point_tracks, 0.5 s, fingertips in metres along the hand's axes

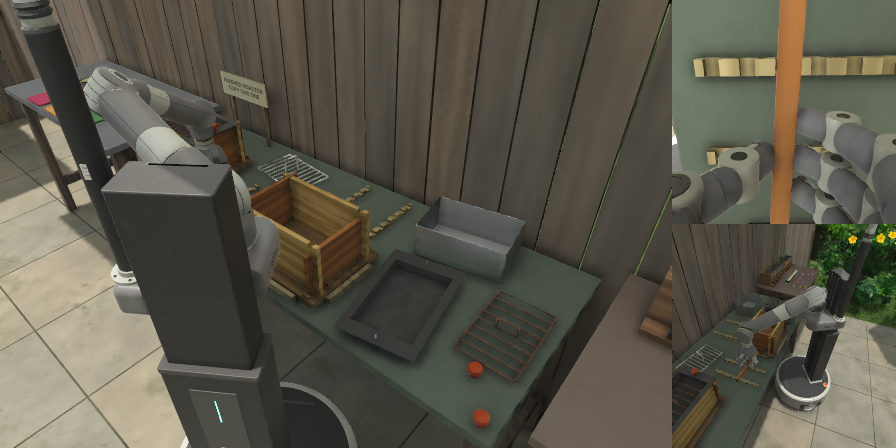R -418 -114 1688, 4 80 60, 72 -44 54, 9, tips 0 -17 175, 30 15 178, 0 15 178, -30 15 178. Base. Camera 1016, -4 -80 -59
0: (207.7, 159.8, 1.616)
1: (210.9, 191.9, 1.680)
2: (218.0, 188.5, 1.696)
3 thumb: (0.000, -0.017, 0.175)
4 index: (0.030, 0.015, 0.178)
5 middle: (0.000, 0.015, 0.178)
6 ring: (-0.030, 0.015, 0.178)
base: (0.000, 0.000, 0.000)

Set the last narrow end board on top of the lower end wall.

0: (207.4, 132.0, 1.535)
1: (211.8, 166.2, 1.602)
2: (217.4, 164.3, 1.611)
3 thumb: (0.000, 0.009, 0.162)
4 index: (0.030, 0.000, 0.172)
5 middle: (0.000, 0.000, 0.172)
6 ring: (-0.030, -0.002, 0.171)
base: (0.000, 0.000, -0.001)
